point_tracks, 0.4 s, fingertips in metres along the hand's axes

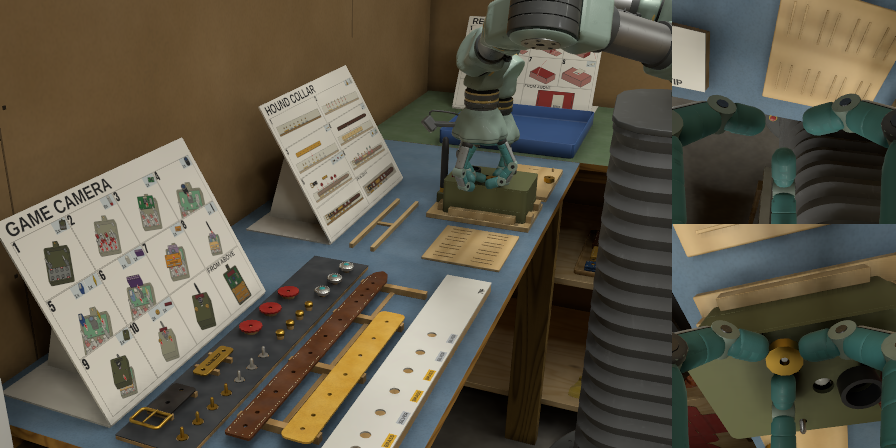R 322 -86 1709, 0 92 39, -41 -35 84, 24, tips 0 -20 132, 18 10 132, -17 9 132. L 254 -67 1494, 1 92 39, -33 -36 87, 29, tips 0 23 133, 20 -11 133, -19 -11 133. Base. Camera 663, 0 -92 -38
0: (495.1, 125.1, 1.662)
1: (497.0, 184.7, 1.690)
2: (484.8, 178.1, 1.727)
3 thumb: (0.000, -0.020, 0.132)
4 index: (0.018, 0.010, 0.132)
5 middle: (-0.017, 0.009, 0.132)
10: (479.2, 121.6, 1.447)
11: (469.2, 181.7, 1.515)
12: (482.2, 190.5, 1.472)
13 thumb: (0.000, 0.023, 0.133)
14 index: (0.020, -0.011, 0.133)
15 middle: (-0.019, -0.011, 0.133)
base: (0.000, 0.000, 0.000)

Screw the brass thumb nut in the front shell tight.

0: (495.0, 125.1, 1.662)
1: (500.8, 182.1, 1.705)
2: (480.7, 180.7, 1.712)
3 thumb: (0.000, -0.016, 0.133)
5 middle: (-0.014, 0.008, 0.133)
10: (479.3, 121.6, 1.447)
11: (469.1, 181.7, 1.515)
12: (482.2, 190.5, 1.472)
14 index: (0.019, -0.012, 0.132)
